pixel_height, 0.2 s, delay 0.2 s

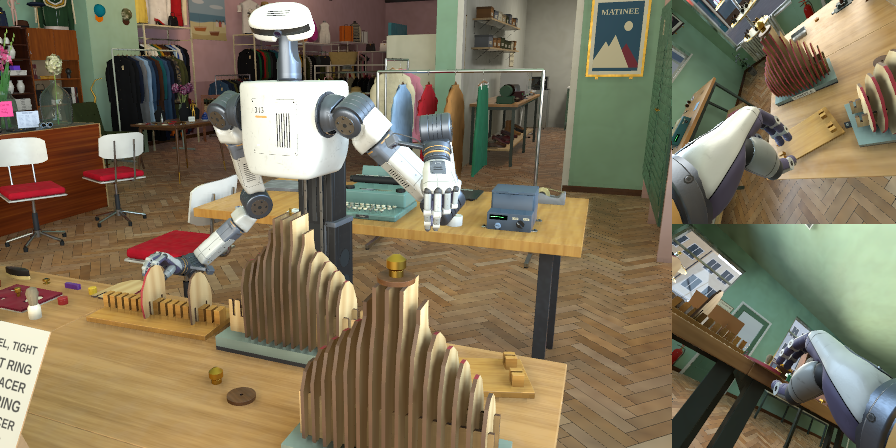R -590 633 1758, -41 34 -85, -15 -94 -31, 25, tips 15 27 124, 24 67 126, 6 67 126, -10 40 66, -21 39 59. L 206 337 1273, 0 100 0, 7 0 100, 23, tips 15 -28 124, 23 -66 126, 6 -66 125, -10 -40 66, -22 -39 60. Base. Camera 637, 0 26 97, 100 1 0

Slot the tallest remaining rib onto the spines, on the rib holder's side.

R148277004500500500499t500500500i500500500m500500500r500500500l500500500 L430221300500500500501t500501500i499500500m500500500r500500501l500500500 B500500500
